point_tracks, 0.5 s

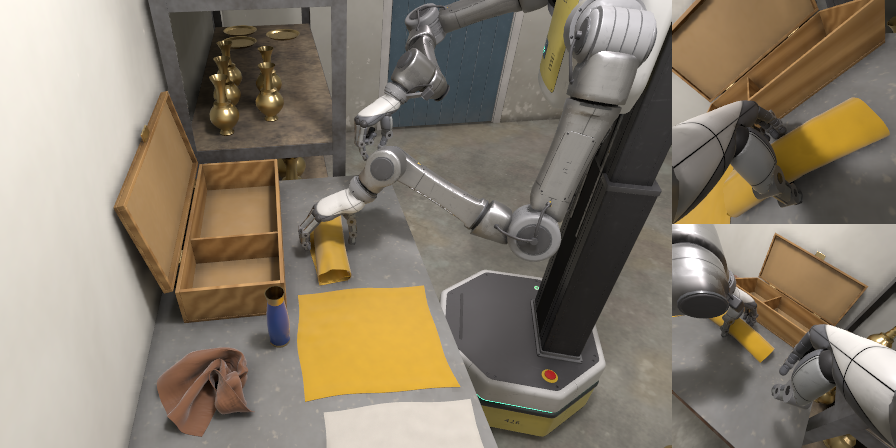R 92 -177 1221, -2 89 45, -94 14 -31, 7, tips 16 34 134, 16 68 135, 7 47 80, -11 44 71. L -15 35 1121, -5 79 61, 99 -3 12, 87, tips 10 1 133, 25 -102 135, 7 -103 135, -11 -104 131. Base. Camera 742, 0 -79 -61
0: (373.7, 106.3, 1.167)
1: (376.1, 153.0, 1.225)
2: (366.2, 154.0, 1.217)
3: (0.016, 0.034, 0.134)
4: (0.016, 0.068, 0.135)
5: (0.007, 0.047, 0.080)
6: (-0.011, 0.044, 0.071)
10: (330.8, 195.4, 1.048)
11: (351.2, 237.0, 1.128)
12: (305.6, 238.5, 1.115)
13: (0.010, 0.001, 0.133)
14: (0.025, -0.102, 0.135)
15: (0.007, -0.103, 0.135)
16: (-0.011, -0.104, 0.131)
base: (0.000, 0.000, 0.000)

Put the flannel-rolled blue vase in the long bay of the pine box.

0: (373.6, 106.4, 1.167)
1: (376.0, 153.1, 1.225)
2: (366.1, 154.1, 1.217)
3: (0.015, 0.034, 0.134)
6: (-0.011, 0.044, 0.072)
10: (331.0, 196.0, 1.049)
11: (348.7, 237.6, 1.128)
12: (308.6, 238.9, 1.117)
13: (0.011, -0.006, 0.133)
14: (0.025, -0.095, 0.135)
15: (0.007, -0.098, 0.135)
16: (-0.011, -0.098, 0.131)
